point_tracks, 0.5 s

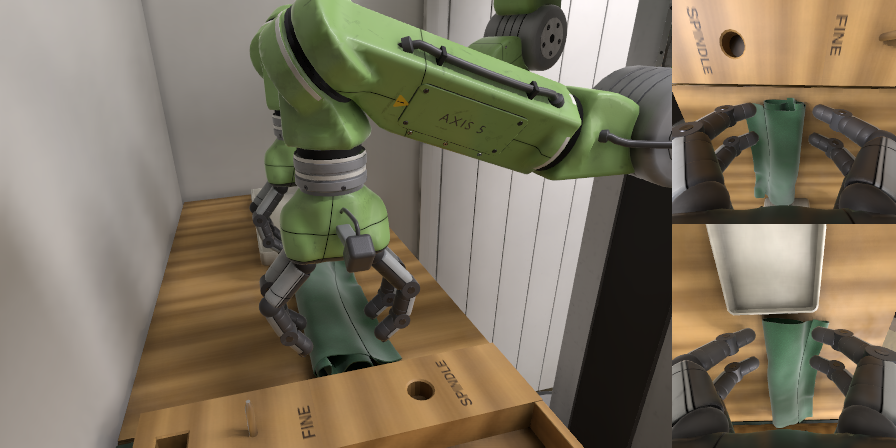R -41 24 612, 5 92 40, 97 -13 18, 58, tips 19 -37 138, 18 37 138, -18 38 138, -18 -38 138. L 4 103 422, 5 92 40, -98 13 -17, 59, tips 18 38 138, 18 -37 138, -18 -37 138, -18 38 138. Base. Camera 314, -5 -92 -40
0: (298.8, 156.7, 0.564)
1: (278.5, 243.6, 0.605)
2: (333.2, 235.8, 0.619)
3: (0.019, -0.037, 0.138)
4: (0.018, 0.037, 0.138)
5: (-0.018, 0.038, 0.138)
6: (-0.018, -0.038, 0.138)
10: (332.4, 215.3, 0.375)
11: (299.3, 336.1, 0.416)
12: (377.9, 322.0, 0.429)
13: (0.018, 0.038, 0.138)
14: (0.018, -0.037, 0.138)
15: (-0.018, -0.037, 0.138)
16: (-0.018, 0.038, 0.138)
base: (0.000, 0.000, 0.000)

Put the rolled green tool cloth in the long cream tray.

0: (295.7, 184.4, 0.581)
1: (280.5, 266.4, 0.623)
2: (325.0, 259.7, 0.635)
3: (0.019, -0.032, 0.131)
4: (0.018, 0.030, 0.130)
5: (-0.018, 0.029, 0.130)
6: (-0.018, -0.029, 0.131)
10: (324.3, 255.2, 0.386)
11: (299.2, 367.6, 0.428)
12: (363.2, 355.4, 0.440)
13: (0.018, 0.032, 0.131)
14: (0.018, -0.029, 0.130)
15: (-0.018, -0.029, 0.130)
16: (-0.018, 0.029, 0.130)
